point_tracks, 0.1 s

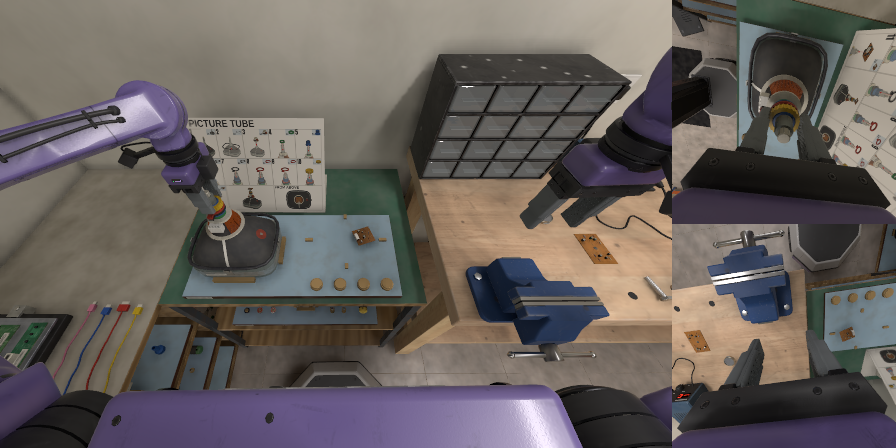R 344 -11 383, 0 58 81, -100 4 -3, 60. L -284 -53 545, -1 59 81, 0 -81 59, 40. Base. Camera 1402, 0 -58 -81
0: (625.2, 154.6, 0.285)
1: (575.5, 215.1, 0.384)
2: (526.7, 217.0, 0.382)
10: (182.4, 156.6, 0.447)
11: (213.3, 189.9, 0.562)
12: (205.2, 209.8, 0.527)
base: (0.000, 0.000, 0.000)

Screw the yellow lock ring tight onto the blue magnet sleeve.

0: (625.8, 155.0, 0.285)
1: (575.9, 215.4, 0.384)
2: (527.2, 217.2, 0.382)
10: (182.6, 156.6, 0.448)
11: (219.3, 193.2, 0.556)
12: (200.0, 206.1, 0.533)
